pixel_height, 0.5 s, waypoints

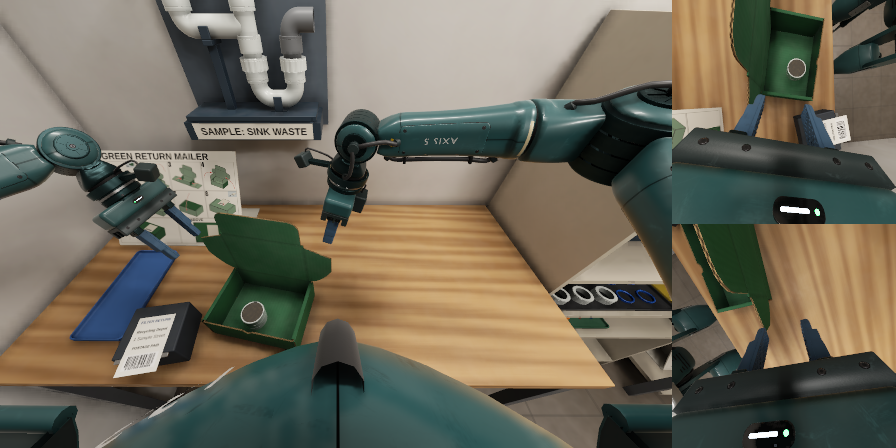R -10 346 333, -21 98 4, 19 0 98, 46. L -313 349 298, 46 88 -11, -27 2 -96, 52. Base. Head 0 45. Camera 585, 0 71 71, 100 0 0

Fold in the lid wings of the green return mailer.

R330227239500500500500 L200217255497491497497 B500500500
